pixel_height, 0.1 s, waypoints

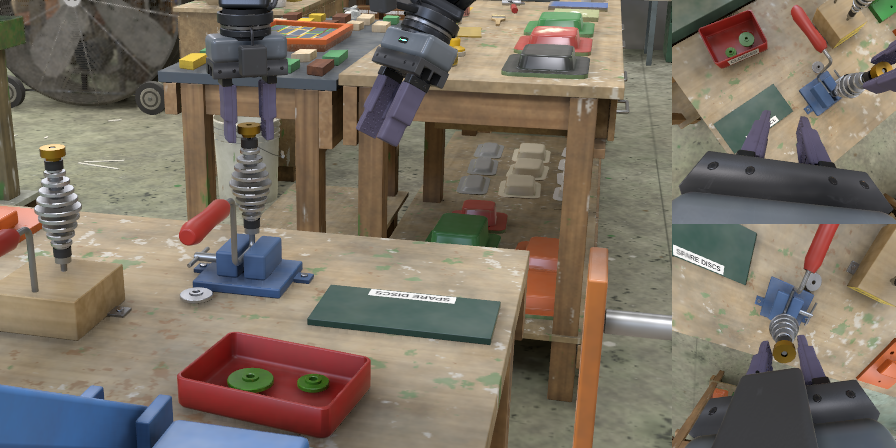R -113 312 1262, 0 100 0, -95 0 -30, 38. L 53 294 1194, -43 87 -25, -50 0 87, 38. Base. Camera 513, 0 33 94, 100 0 0

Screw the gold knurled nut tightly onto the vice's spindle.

R248129201500499500500 L379128219501501500500 B500500500
